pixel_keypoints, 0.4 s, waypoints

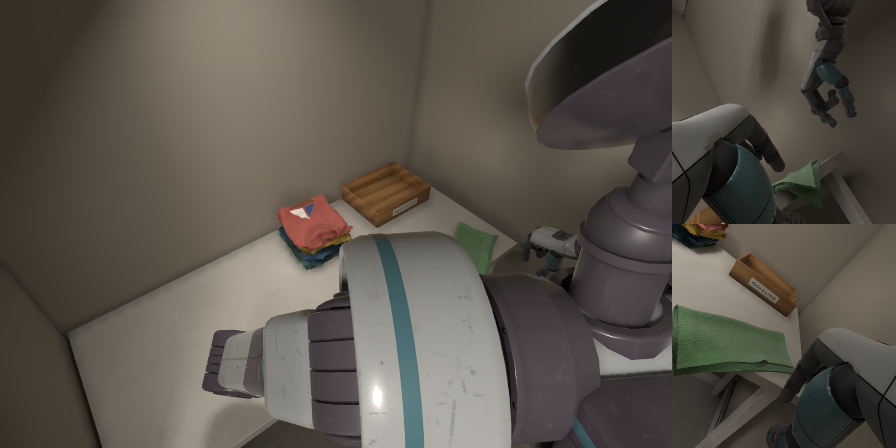R 538 107 1124, 4 58 81, -46 -71 53, 16, tips 21 33 154, 23 84 155, 9 54 93. L 343 236 1087, 34 -14 93, -20 96 22, 35, tips 21 -20 153, 22 -96 155, 9 -54 93. Base. Camera 1701, -2 -73 -68

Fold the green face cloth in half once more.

R713521500701567498690548502t500500500i501501500m500500500 L628664504627650505632617501t500507500i500493500m500500500 B500500500
